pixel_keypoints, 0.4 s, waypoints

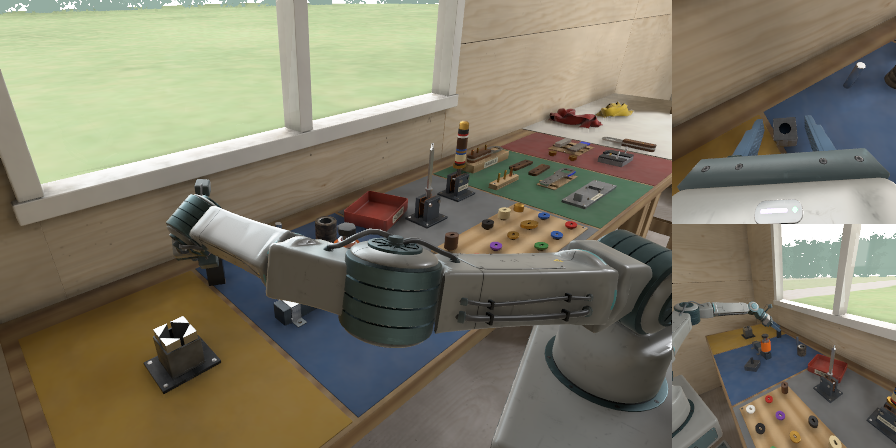R -248 57 895, -16 26 95, 97 -12 20, 58. Base. Camera 1381, -2 -89 -46

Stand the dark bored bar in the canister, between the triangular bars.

R370521500366543504386539496 B500500500
